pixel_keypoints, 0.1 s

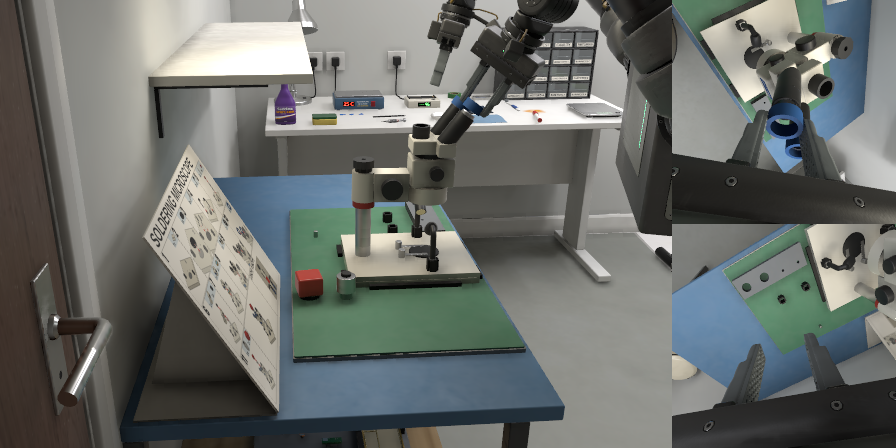R 212 -306 1460, -27 93 25, -14 22 -96, 42. L 247 -213 1208, -43 70 57, -74 -63 23, 34. Camera 1360, -1 -93 -37

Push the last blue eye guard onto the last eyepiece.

R616200500 L676234501627310500647333502
